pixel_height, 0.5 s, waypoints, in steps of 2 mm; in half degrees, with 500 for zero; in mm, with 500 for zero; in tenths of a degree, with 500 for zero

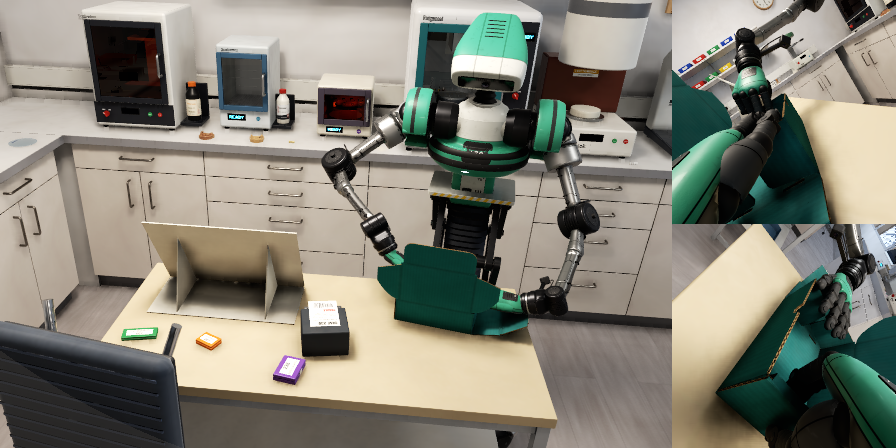R 220 941 1434, -8 96 -27, 96 0 -27, 7, tips 17 34 124, 23 57 123, 6 56 122, -10 43 54, -22 41 51. L 437 971 1391, -48 85 24, 82 53 -23, 28, tips 50 -105 74, 27 -143 97, 4 -154 102, -18 -145 97, -40 -123 85. Base. Camera 1818, 1 45 89, 100 -3 0

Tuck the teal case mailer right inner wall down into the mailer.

R401300427503500499493t499510497i500503501m500501501r500500501l500500501 L478314422500500500501t501500501i500500500m500500500r500500500l500500500 B500500500
